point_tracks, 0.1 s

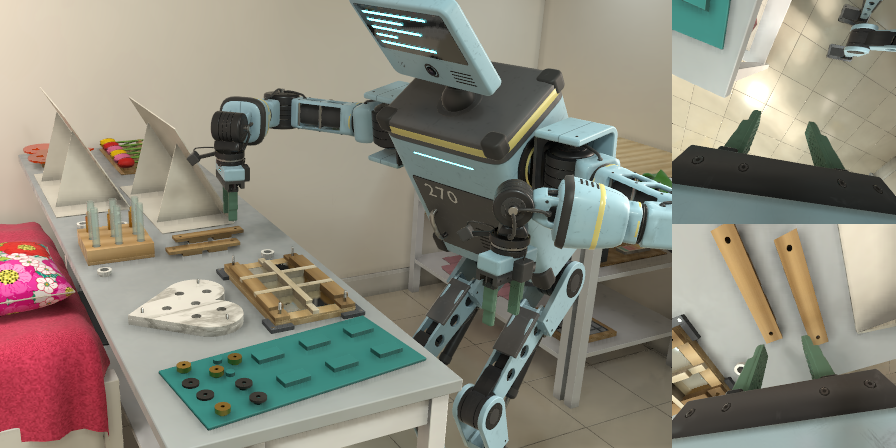R -253 -29 1961, -4 94 34, -32 -33 89, 48. L 297 159 1470, -3 94 34, 75 -20 63, 62. Base. Camera 727, 3 -94 -34
0: (228.9, 162.5, 1.920)
1: (232.3, 215.3, 1.931)
2: (226.4, 206.3, 1.991)
10: (507.4, 249.7, 1.429)
11: (514.3, 305.6, 1.496)
12: (486.0, 318.0, 1.444)
base: (0.000, 0.000, 0.000)

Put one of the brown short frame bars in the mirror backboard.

0: (223.8, 159.1, 1.946)
1: (228.9, 211.1, 1.958)
2: (220.0, 202.7, 2.015)
10: (507.3, 249.8, 1.429)
11: (514.2, 305.7, 1.495)
12: (486.1, 318.0, 1.444)
